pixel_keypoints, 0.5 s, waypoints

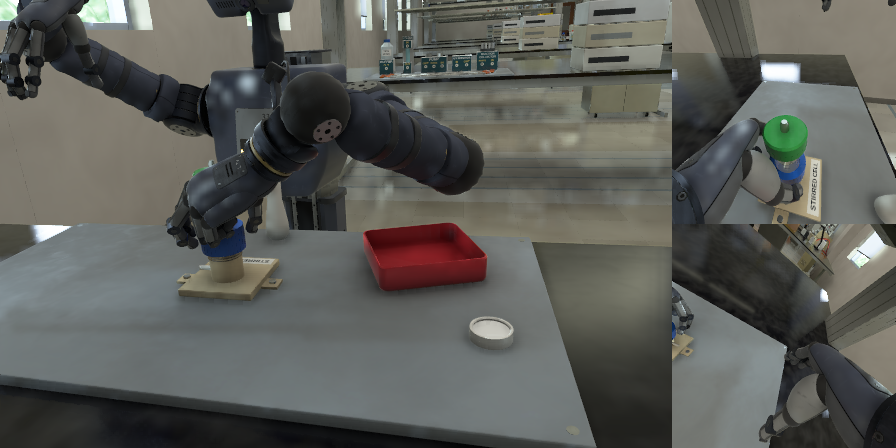R -394 -202 729, 6 94 35, -39 34 -86, 96, tips 15 -12 123, 21 106 124, 4 106 125, -13 107 122, -28 104 102. L -148 8 649, -12 63 77, 95 -16 28, 61, tips 15 -8 124, 24 -85 125, 7 -85 125, -10 -40 66, -21 -39 59. Camera 301, -6 -94 -35

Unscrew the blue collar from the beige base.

R208157501261285501193297501 L346410500409508470361506530t500489499i499508500m499509499r500500499l500500500
